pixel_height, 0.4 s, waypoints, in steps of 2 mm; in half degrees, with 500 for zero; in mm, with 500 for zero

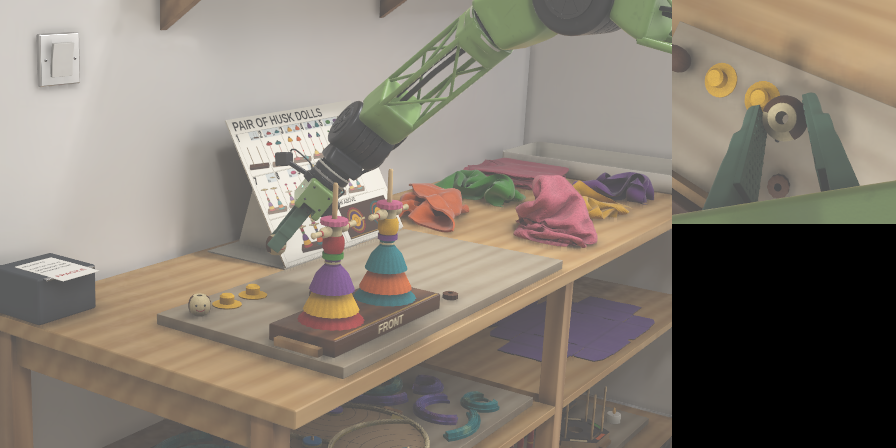R -91 496 1828, -60 79 -5, -4 4 100, 32. Camera 1389, 1 24 97, 100 -3 0

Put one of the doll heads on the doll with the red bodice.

R278180513494483499494
